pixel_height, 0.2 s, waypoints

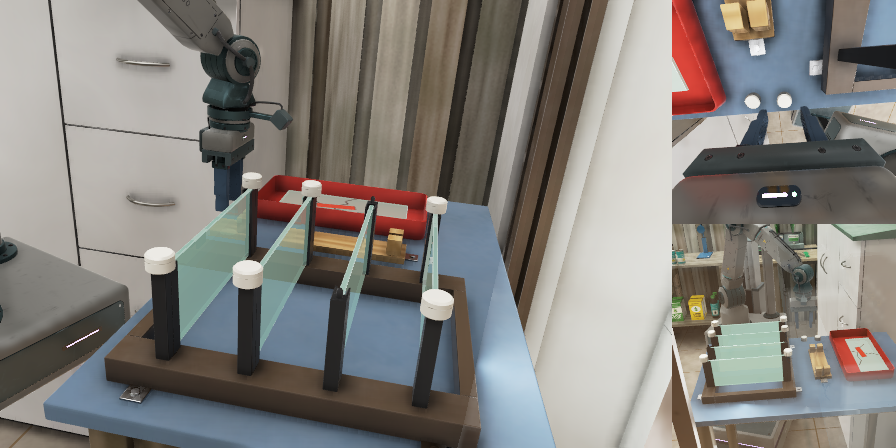R -155 299 821, -1 100 0, -18 0 -98, 47. Camera 375, 3 37 93, 100 -8 0

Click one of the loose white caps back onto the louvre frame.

R228207059500500500500
